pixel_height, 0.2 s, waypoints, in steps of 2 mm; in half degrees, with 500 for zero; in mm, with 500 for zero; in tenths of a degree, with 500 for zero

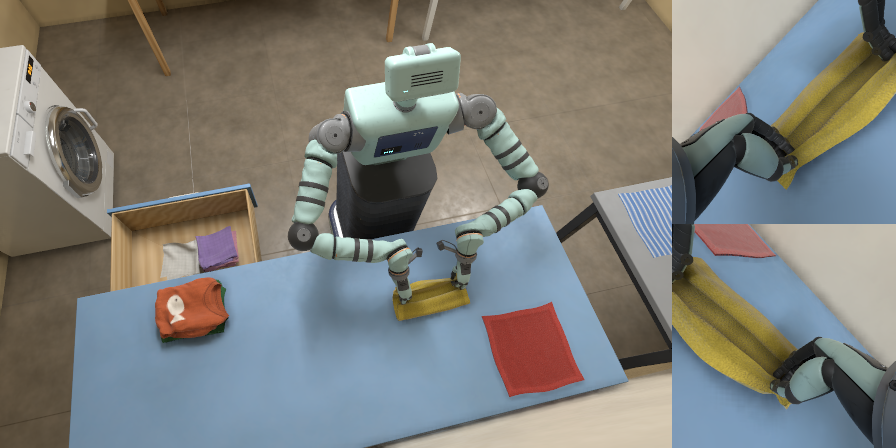R 230 1318 368, 4 99 12, 21 11 -97, 2, tips 14 34 103, 17 49 105, 3 48 104. L 405 1317 414, -9 99 10, -21 -11 97, 2, tips 14 -34 103, 17 -48 105, 4 -49 104. Base. Camera 2147, 0 90 43, 100 0 0

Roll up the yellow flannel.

R403294420514500503498t501512495i499488496m500495498 L455280421513500502498t501489495i500509497m500504498 B500500500
